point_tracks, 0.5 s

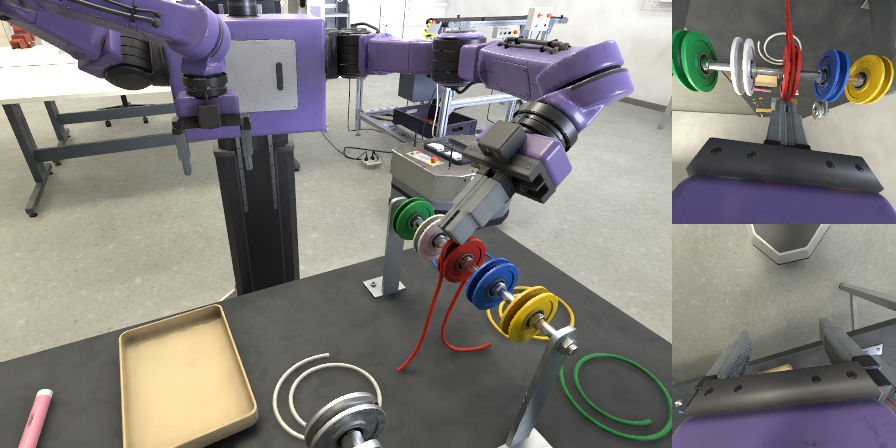R -209 -107 698, -1 85 52, 97 -12 21, 94. L 133 4 433, -66 75 2, 42 39 -82, 3. Camera 1242, 1 -85 -52
0: (206.4, 93.7, 0.635)
1: (183.7, 165.6, 0.685)
2: (249.9, 159.9, 0.710)
10: (527.7, 144.3, 0.431)
11: (461.9, 230.4, 0.424)
12: (448.1, 222.2, 0.443)

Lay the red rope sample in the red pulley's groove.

0: (206.4, 93.5, 0.635)
1: (183.7, 165.5, 0.685)
2: (249.9, 159.8, 0.710)
10: (531.3, 138.8, 0.429)
11: (472.3, 229.1, 0.414)
12: (445.3, 213.7, 0.450)
